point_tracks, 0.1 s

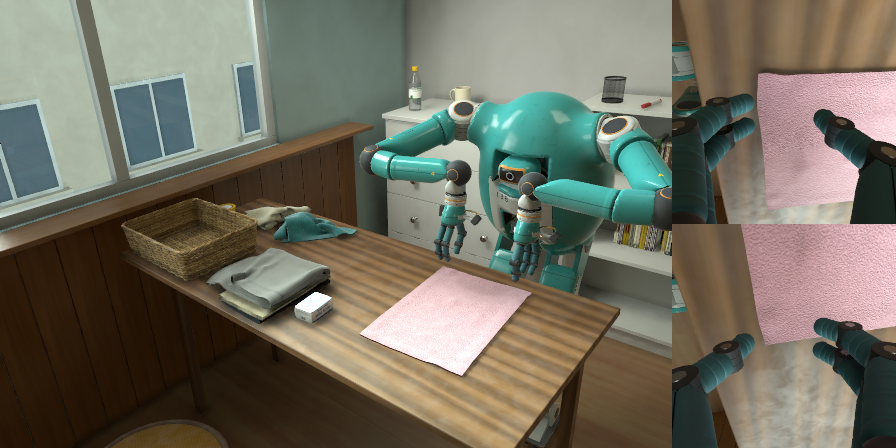R 331 82 1570, -2 95 32, -68 23 -70, 50, tips 0 -34 145, 12 33 146, -12 33 147. L 492 127 1442, -1 94 33, -67 24 -70, 51, tips 0 35 146, 12 -33 147, -12 -33 147. Base. Camera 1557, -6 -91 -40
0: (453.4, 211.7, 1.531)
1: (456.1, 248.2, 1.594)
2: (443.2, 254.6, 1.545)
3: (0.000, -0.034, 0.145)
4: (0.012, 0.033, 0.146)
5: (-0.012, 0.033, 0.147)
10: (526.6, 228.3, 1.402)
11: (515.0, 275.0, 1.417)
12: (526.6, 267.0, 1.466)
13: (0.000, 0.035, 0.146)
14: (0.012, -0.033, 0.147)
15: (-0.012, -0.033, 0.147)
base: (0.000, 0.000, 0.000)

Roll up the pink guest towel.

0: (457.6, 208.0, 1.508)
1: (461.8, 242.8, 1.579)
2: (449.5, 251.5, 1.530)
5: (-0.012, 0.034, 0.146)
10: (522.4, 222.9, 1.397)
11: (512.9, 269.5, 1.420)
12: (524.0, 259.2, 1.469)
